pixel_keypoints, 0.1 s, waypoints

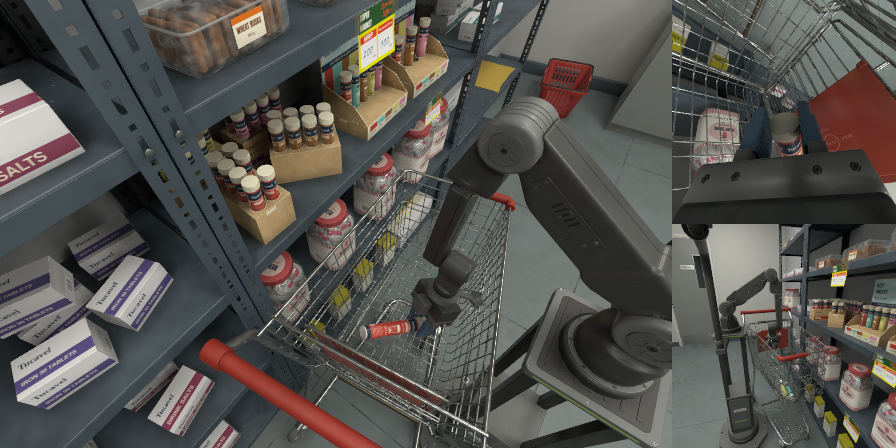R 197 232 776, -27 78 57, 33 63 -71, 32. Camera 1505, -5 -63 -78

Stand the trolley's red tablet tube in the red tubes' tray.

R611579460580626449587637482
